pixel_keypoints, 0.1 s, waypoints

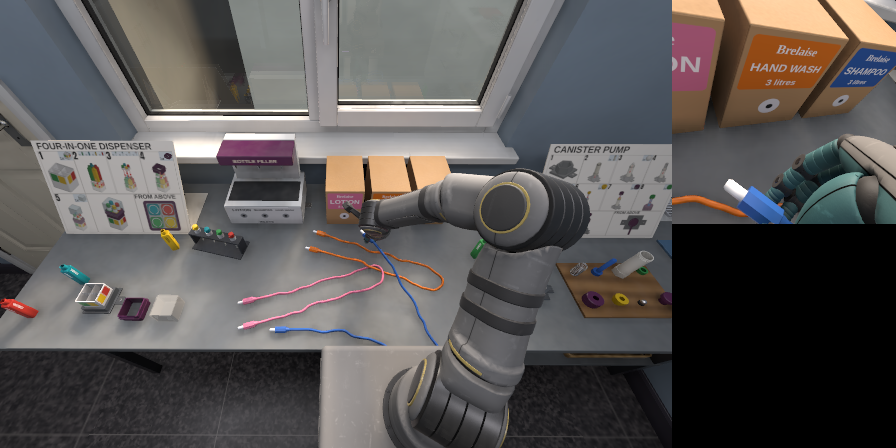R 98 44 811, -32 54 78, 78 -32 55, 10, tips 13 29 104, 20 53 105, 5 50 105. Base. Head 0 52. Camera 773, 0 -62 -79

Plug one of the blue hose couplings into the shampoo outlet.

R587485519560518521564517513t501515496i499491497m499493497 B500500500 E502499
